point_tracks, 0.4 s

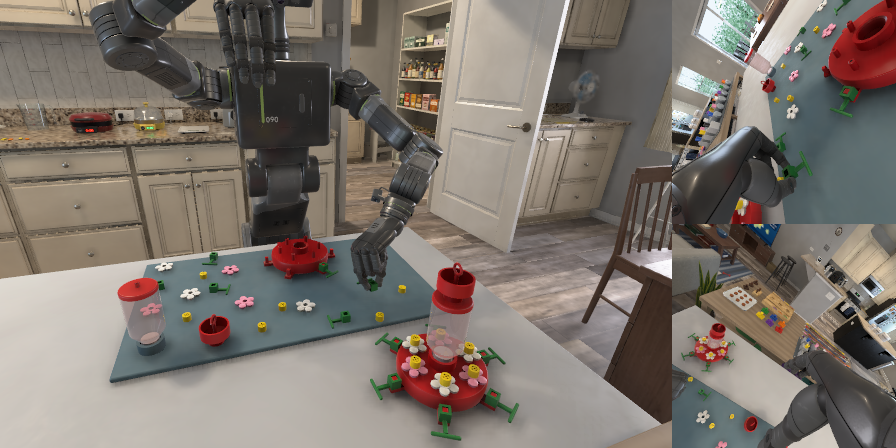R -112 -220 526, -2 92 40, 31 38 -87, 96, tips 15 -12 123, 21 106 124, 4 106 125, -13 107 122, -28 104 102. L 76 122 742, 10 98 17, 88 -17 44, 4, tips 15 -33 125, 16 -59 126, 7 -43 68, -10 -40 60, -21 -39 55. Base. Camera 462, 2 -92 -39
0: (253.6, -21.9, 0.478)
1: (255.1, 73.9, 0.576)
2: (264.6, 75.4, 0.475)
3: (0.015, -0.012, 0.123)
4: (0.021, 0.106, 0.124)
5: (0.004, 0.106, 0.125)
6: (-0.013, 0.107, 0.122)
7: (-0.028, 0.104, 0.102)
10: (366.2, 225.2, 0.722)
11: (375.9, 280.0, 0.747)
12: (366.5, 282.7, 0.737)
13: (0.015, -0.033, 0.125)
14: (0.016, -0.059, 0.126)
15: (0.007, -0.043, 0.068)
16: (-0.010, -0.040, 0.060)
17: (-0.021, -0.039, 0.055)
base: (0.000, 0.000, 0.000)

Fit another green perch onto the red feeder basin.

0: (253.6, -22.0, 0.478)
1: (255.1, 73.8, 0.577)
2: (264.5, 75.2, 0.475)
10: (331.7, 201.8, 0.771)
11: (342.3, 253.6, 0.798)
12: (334.8, 255.8, 0.788)
13: (0.016, -0.041, 0.122)
14: (0.017, -0.051, 0.124)
15: (0.007, -0.043, 0.065)
16: (-0.010, -0.041, 0.058)
17: (-0.021, -0.040, 0.052)
